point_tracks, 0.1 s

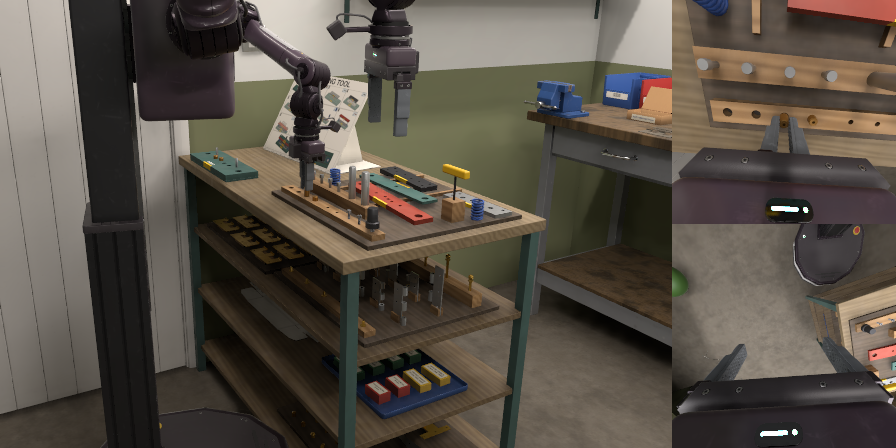R 83 -167 1113, -2 94 33, -28 -32 91, 110. L -76 -102 1773, -1 94 33, 51 29 -81, 13. Base. Camera 1361, 1 -95 -33
0: (388.8, 44.6, 1.073)
1: (400.4, 128.2, 1.054)
2: (372.7, 113.6, 1.172)
10: (305.7, 138.2, 1.734)
11: (308.8, 185.3, 1.760)
12: (302.8, 182.2, 1.786)
base: (0.000, 0.000, 0.000)

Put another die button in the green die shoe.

0: (388.7, 44.6, 1.073)
1: (400.4, 128.2, 1.054)
2: (372.6, 113.7, 1.171)
10: (304.7, 128.9, 1.729)
11: (306.7, 175.7, 1.760)
12: (302.9, 174.0, 1.776)
